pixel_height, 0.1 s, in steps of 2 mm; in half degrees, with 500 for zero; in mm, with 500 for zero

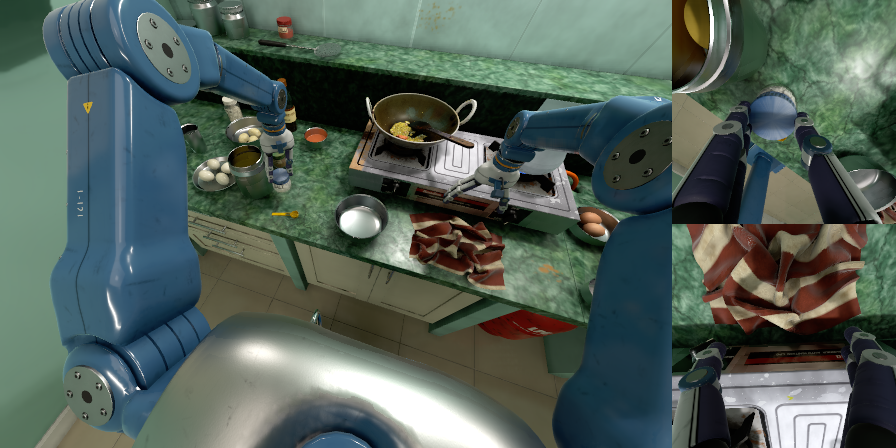R 397 524 409, 0 100 0, -95 0 32, 126, tips 0 -75 146, 12 74 147, -12 74 147. L -172 520 538, -5 100 -2, 93 5 37, 49, tips 0 21 156, 12 -46 157, -12 -46 157. Camera 1465, -1 84 54, 100 1 0

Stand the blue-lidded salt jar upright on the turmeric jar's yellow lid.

R473202471500500500500 L279159496500500500485t500426459i500556492m500558490
